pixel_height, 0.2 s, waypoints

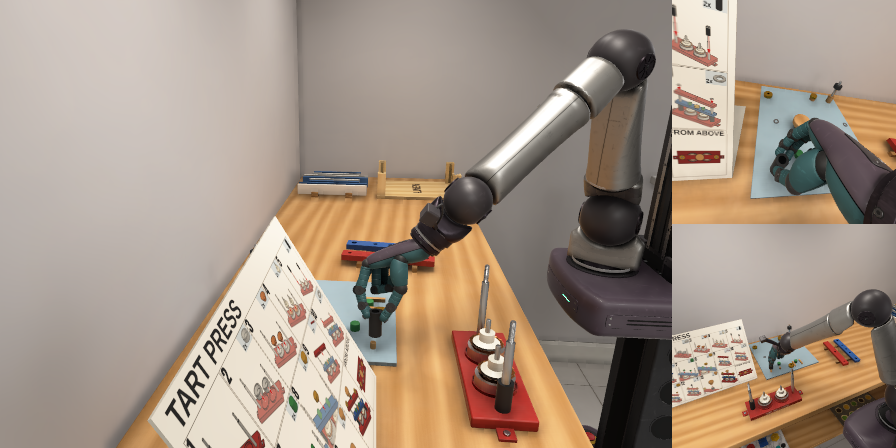R 69 413 752, -18 93 -33, -88 0 47, 13, tips 15 33 124, 23 61 125, 6 62 125, -10 40 60, -21 39 55. Base. Camera 488, 0 32 95, 100 0 0

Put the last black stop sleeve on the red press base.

R392284125500496500487t501515495i499492498m500494498r500501498l500500499 B500500500
